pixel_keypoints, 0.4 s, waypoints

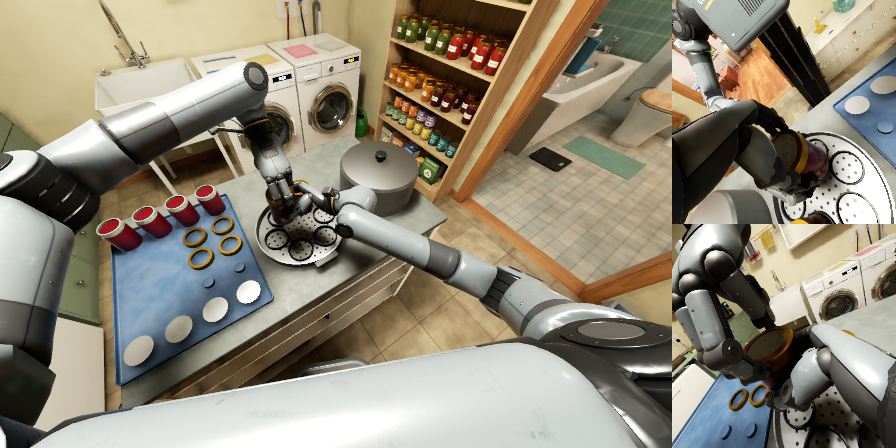R -149 -43 620, -86 48 18, -31 -77 56, 63, tips 19 10 124, 27 88 125, 6 90 124, -14 43 56. L -149 -80 571, 2 55 84, -52 -71 48, 64, tips 13 -7 123, 27 -86 125, 6 -89 125, -14 -43 56. Camera 643, 0 -59 -81

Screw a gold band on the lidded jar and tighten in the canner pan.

R501433509468486499460448515t499488500i501510500m500511500r500499505 L434390509440435501452460516t503473497i500513499m500516498r500500500
